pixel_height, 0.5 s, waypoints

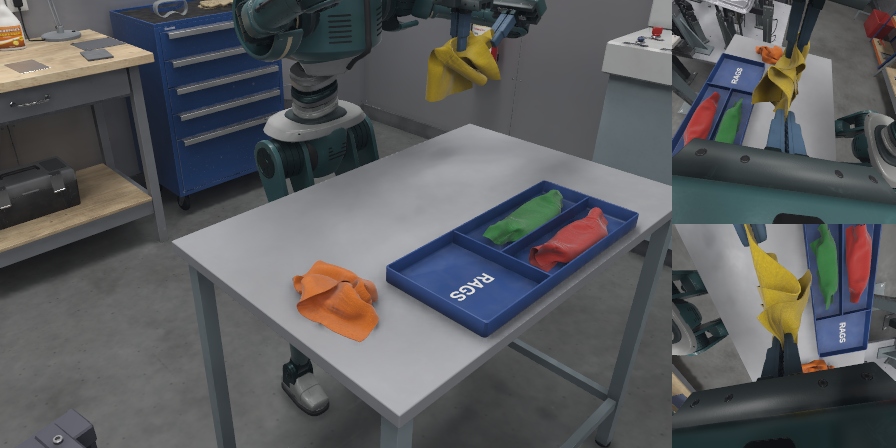R 241 295 1243, 0 100 1, 67 1 -74, 3. L 330 306 1327, -58 61 -54, -67 1 74, 2. Base. Camera 665, -1 49 87, 100 2 0

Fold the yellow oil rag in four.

R458043370500500500497 L492038360500500500498 B500500500
